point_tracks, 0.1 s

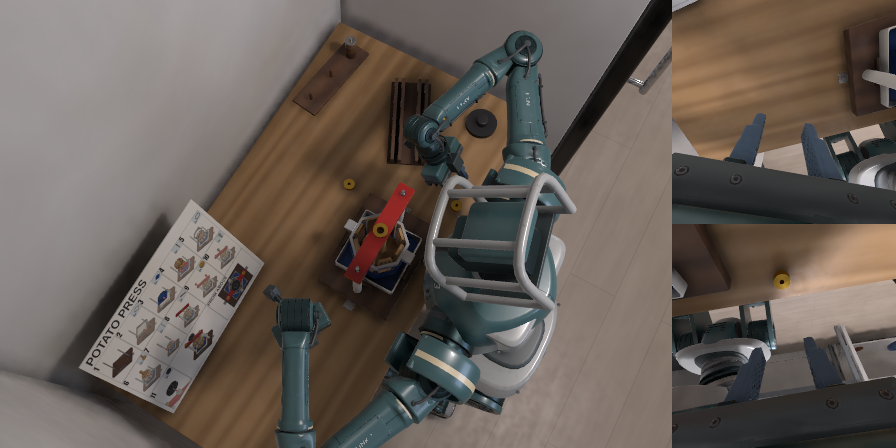R 291 -93 1564, 51 52 68, 44 -84 30, 46. L -66 238 1398, 3 34 94, 87 -47 14, 43. Base. Camera 1607, -3 -34 -94
0: (436.7, 154.1, 1.482)
1: (451.9, 195.3, 1.554)
2: (462.6, 172.5, 1.574)
10: (299.3, 323.3, 1.286)
11: (317.0, 327.3, 1.403)
12: (291.2, 341.9, 1.394)
base: (0.000, 0.000, 0.000)

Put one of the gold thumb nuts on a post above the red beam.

0: (436.0, 161.7, 1.525)
1: (453.5, 199.7, 1.597)
2: (461.9, 176.6, 1.617)
10: (299.3, 323.3, 1.286)
11: (317.0, 327.2, 1.403)
12: (291.2, 341.8, 1.394)
